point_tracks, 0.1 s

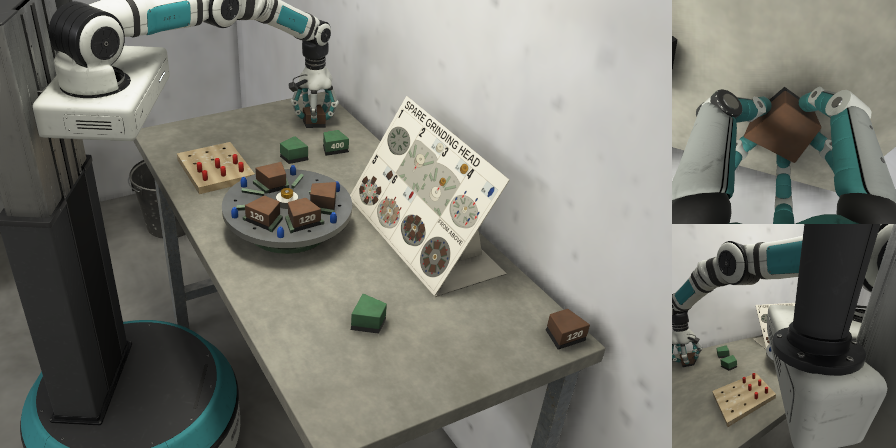R -63 -335 2257, -2 81 58, 5 -58 81, 57, tips 0 -36 147, 37 -12 148, 21 29 147, -23 30 148, -36 -11 148. Base. Camera 1082, 2 -81 -58
0: (314.3, 74.3, 2.187)
1: (313.1, 117.4, 2.225)
2: (315.1, 105.5, 2.288)
3: (0.000, -0.036, 0.147)
4: (0.037, -0.012, 0.148)
5: (0.021, 0.029, 0.147)
6: (-0.023, 0.030, 0.148)
7: (-0.036, -0.011, 0.148)
base: (0.000, 0.000, 0.000)

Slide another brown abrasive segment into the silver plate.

0: (313.9, 74.6, 2.187)
1: (312.9, 116.4, 2.231)
2: (314.5, 106.9, 2.282)
3: (0.000, -0.031, 0.144)
4: (0.025, -0.008, 0.143)
5: (0.016, 0.022, 0.143)
6: (-0.016, 0.021, 0.143)
7: (-0.026, -0.009, 0.143)
